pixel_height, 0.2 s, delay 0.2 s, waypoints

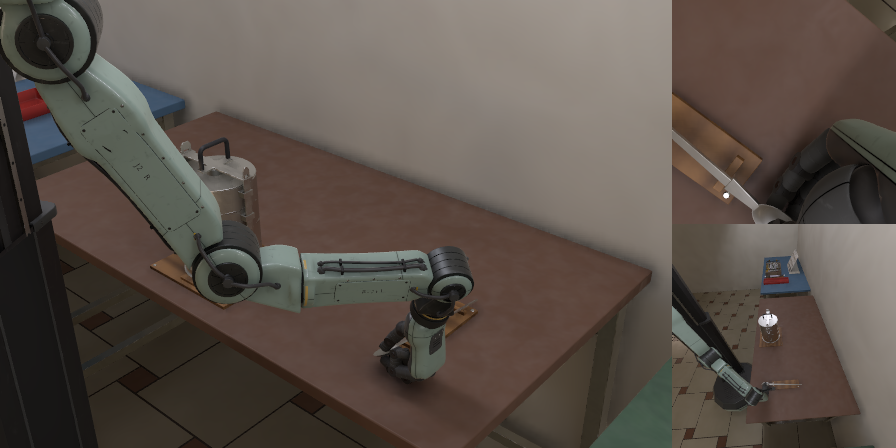R 76 961 1239, -63 53 57, 39 85 -36, 3, tips 21 47 147, 30 70 149, 8 68 149, -13 51 67. Base. Camera 999, -1 49 87, 100 2 0

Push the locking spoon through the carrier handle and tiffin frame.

R389332079524500527497t500509497i499496499m500494498r500500500 B500500500
